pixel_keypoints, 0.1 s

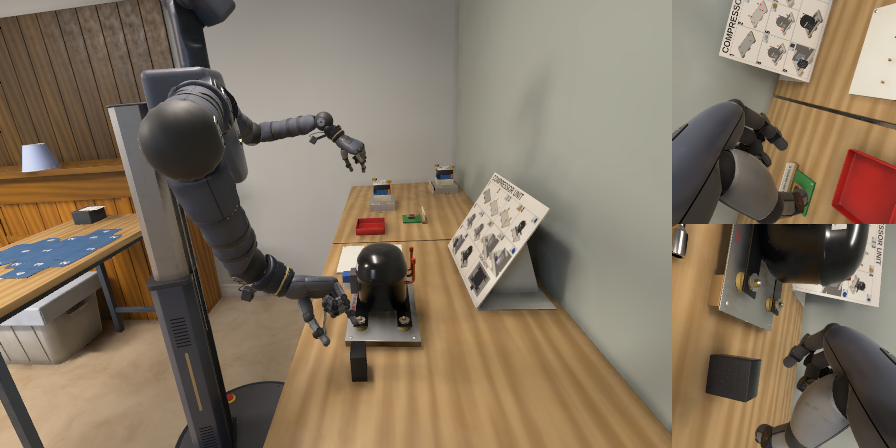R 7 208 725, 57 78 -24, 69 -30 66, 44, tips 15 6 124, 14 87 125, 6 44 74, -10 40 66, -22 39 60. L 82 -214 1420, 31 79 54, -75 -15 65, 28, tips 15 -16 125, 15 -76 125, 6 -43 74, -10 -40 66, -21 -39 60. Base. Camera 538, -8 -94 -32

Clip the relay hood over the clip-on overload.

R465592493494673503510648505t500500500i500500500m500500500r500500500l501500499 L511375500t500500500m500500500r500500500l499500499 B500500500
